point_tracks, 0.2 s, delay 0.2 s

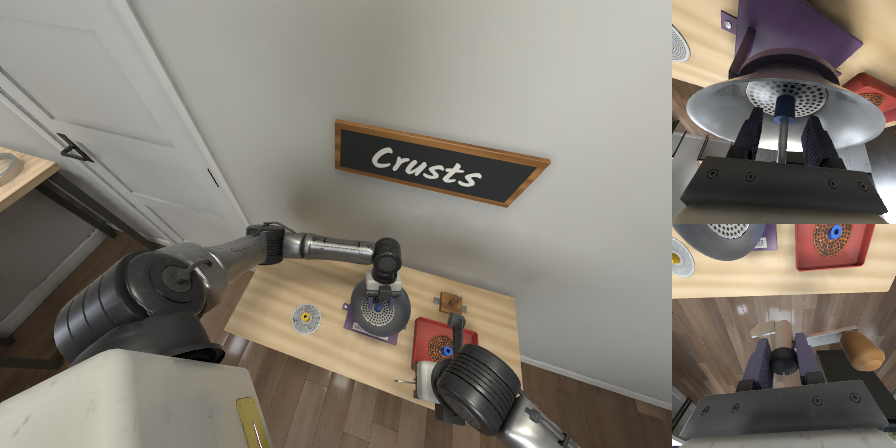R 180 302 448, 0 55 83, 99 13 -9, 29. L 131 232 711, -2 86 51, 100 3 -2, 49. Base. Camera 1689, 0 -55 -83
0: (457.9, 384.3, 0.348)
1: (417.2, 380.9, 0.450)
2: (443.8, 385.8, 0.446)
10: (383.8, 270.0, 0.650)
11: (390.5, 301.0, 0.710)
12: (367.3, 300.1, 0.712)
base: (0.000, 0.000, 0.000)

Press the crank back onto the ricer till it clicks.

0: (458.1, 384.1, 0.347)
1: (425.0, 382.1, 0.448)
2: (436.4, 384.3, 0.447)
10: (386.7, 255.3, 0.579)
11: (393.9, 291.1, 0.640)
12: (368.1, 290.1, 0.641)
